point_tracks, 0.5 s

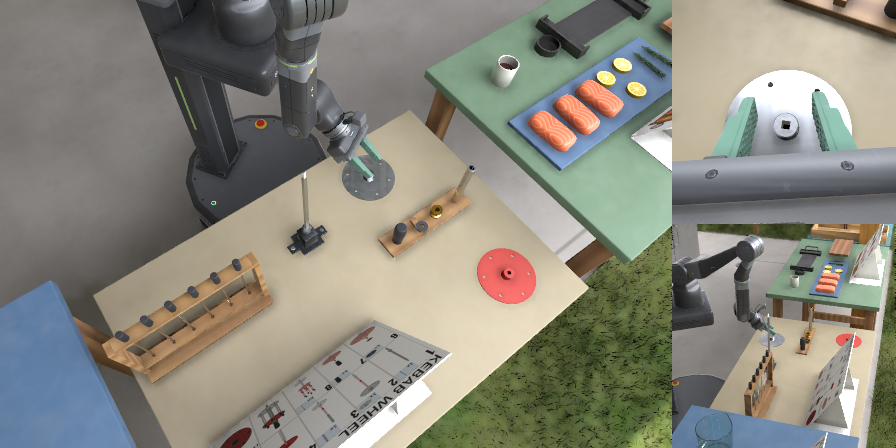R 89 -148 1127, 63 59 51, -41 81 -42, 46. Base. Camera 1000, 3 -45 -89
0: (340.5, 130.9, 1.067)
1: (375.3, 154.1, 1.141)
2: (365.3, 174.0, 1.113)
base: (0.000, 0.000, 0.000)

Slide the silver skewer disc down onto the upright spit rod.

0: (338.8, 138.8, 1.098)
1: (372.8, 160.9, 1.172)
2: (363.0, 180.4, 1.145)
